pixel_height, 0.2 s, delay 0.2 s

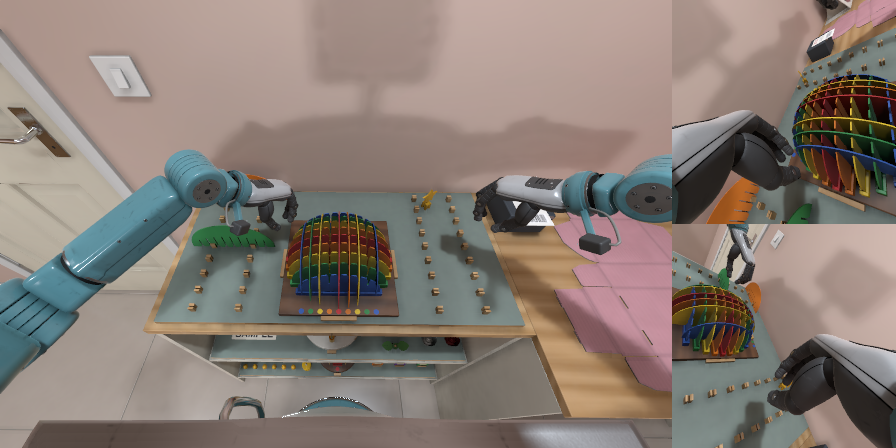R 298 410 328, -9 99 11, -63 -14 77, 20, tips 15 30 124, 21 64 125, 4 64 125. L -118 467 373, 6 100 1, -67 5 -74, 18, tips 15 -30 125, 21 -63 126, 4 -63 126. Base. Head 0 52. Camera 625, 0 79 62, 100 0 0

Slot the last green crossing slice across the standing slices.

R488220215500500500501t500500500i500500500m500500500 L255219146498465503500t500500500i500500500m500500500 E499500
